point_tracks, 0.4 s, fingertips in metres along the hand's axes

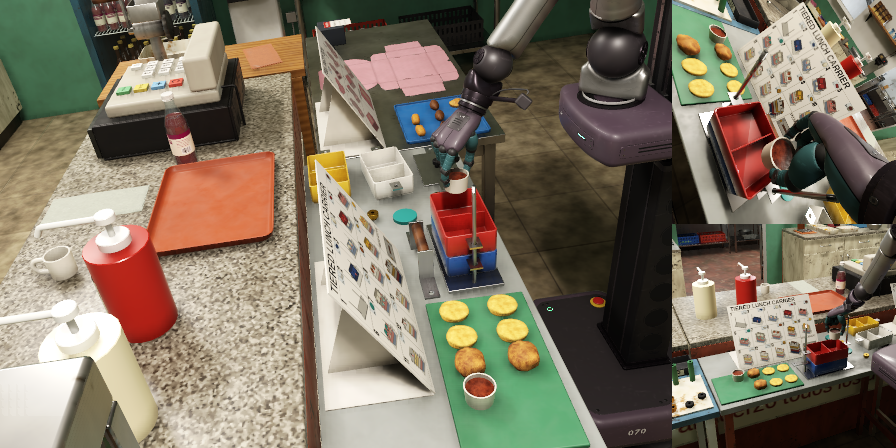R 253 -101 1308, 9 78 62, -76 45 -46, 28, tips 15 18 124, 15 77 125, 6 45 63, -10 42 56, -22 41 51. Base. Camera 872, -13 -82 -56
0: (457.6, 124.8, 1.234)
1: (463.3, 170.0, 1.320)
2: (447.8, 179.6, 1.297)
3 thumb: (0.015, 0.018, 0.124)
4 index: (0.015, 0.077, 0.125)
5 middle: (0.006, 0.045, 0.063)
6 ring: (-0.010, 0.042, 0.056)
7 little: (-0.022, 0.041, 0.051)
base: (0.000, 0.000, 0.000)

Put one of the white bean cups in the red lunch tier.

0: (457.6, 134.6, 1.248)
1: (460.5, 180.3, 1.331)
2: (449.8, 186.9, 1.315)
3 thumb: (0.015, 0.032, 0.121)
4 index: (0.016, 0.063, 0.123)
6 ring: (-0.010, 0.041, 0.057)
7 little: (-0.021, 0.040, 0.052)
